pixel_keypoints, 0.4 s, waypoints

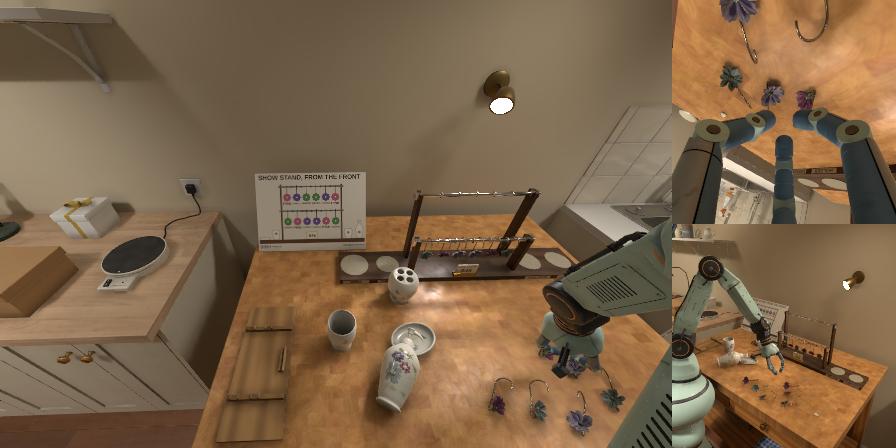R 528 289 563, 46 67 58, -27 -52 81, 20, tips 0 -18 147, 16 9 147, -15 9 147. Base. Camera 684, 0 -79 -61

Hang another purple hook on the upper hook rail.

R727681561744742500729723498t500500500i500500500m500500500 B500500500
